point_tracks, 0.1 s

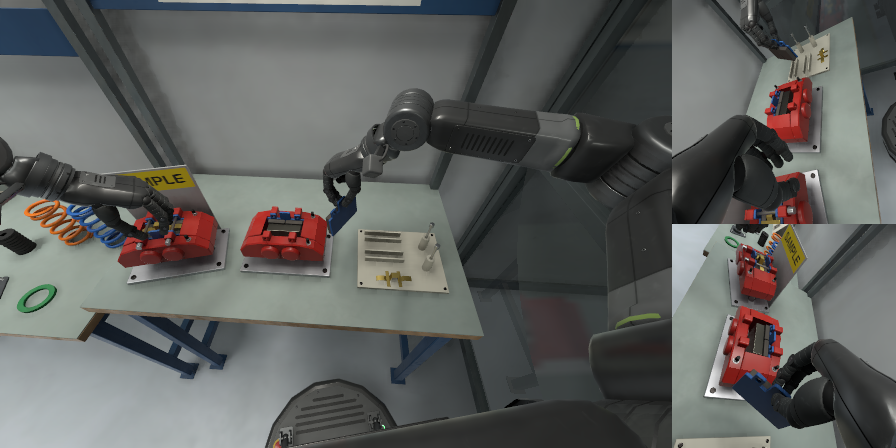R 13 -52 540, 1 67 74, -90 -32 30, 0, tips 16 39 123, 23 56 124, 7 53 125, -10 43 56, -22 42 51. L -356 13 471, 0 65 76, -88 36 -31, 20, tips 15 -29 125, 21 -64 126, 4 -64 125, -12 -65 122, -28 -67 109. Base. Head -8 48. Camera 603, 0 -66 -75
0: (341.5, 151.7, 0.451)
1: (345.2, 201.0, 0.537)
2: (337.0, 198.4, 0.543)
3: (0.016, 0.039, 0.123)
4: (0.023, 0.056, 0.124)
5: (0.007, 0.053, 0.125)
6: (-0.010, 0.043, 0.056)
7: (-0.022, 0.042, 0.051)
10: (106.7, 181.2, 0.380)
11: (138.9, 233.7, 0.465)
12: (162.2, 226.1, 0.477)
13: (0.015, -0.029, 0.125)
14: (0.021, -0.064, 0.126)
15: (0.004, -0.064, 0.125)
16: (-0.012, -0.065, 0.122)
17: (-0.028, -0.067, 0.109)
base: (0.000, 0.000, 0.000)
head: (-0.141, 0.836)

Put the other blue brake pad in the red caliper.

0: (324.3, 151.5, 0.451)
1: (329.9, 201.7, 0.535)
2: (323.2, 197.7, 0.544)
3: (0.015, 0.052, 0.118)
4: (0.022, 0.051, 0.122)
5: (0.006, 0.043, 0.119)
6: (-0.011, 0.043, 0.056)
7: (-0.021, 0.041, 0.052)
10: (106.4, 181.3, 0.380)
11: (138.9, 233.7, 0.465)
12: (161.9, 226.1, 0.477)
